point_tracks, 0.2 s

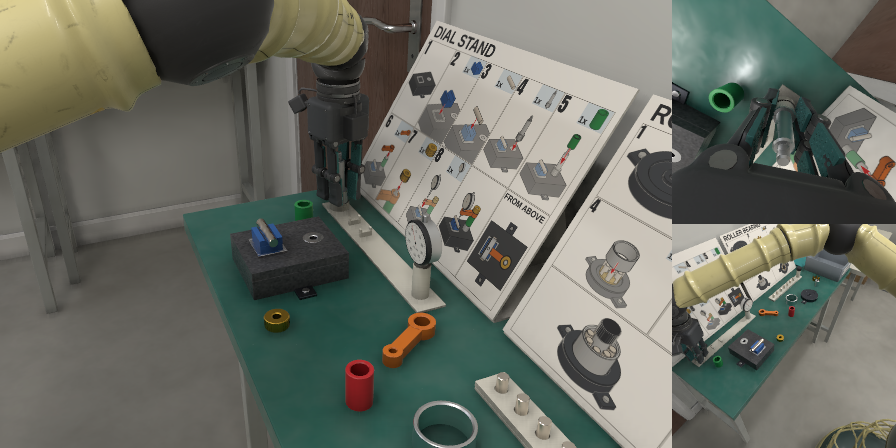R 4 -58 991, 0 88 48, 76 -32 57, 25. Camera 460, -1 -88 -48
0: (337.5, 113.2, 0.933)
1: (327.0, 190.5, 0.978)
2: (348.3, 182.5, 1.003)

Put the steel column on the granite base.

0: (337.4, 105.3, 0.927)
1: (329.2, 182.7, 0.974)
2: (346.0, 176.4, 0.995)
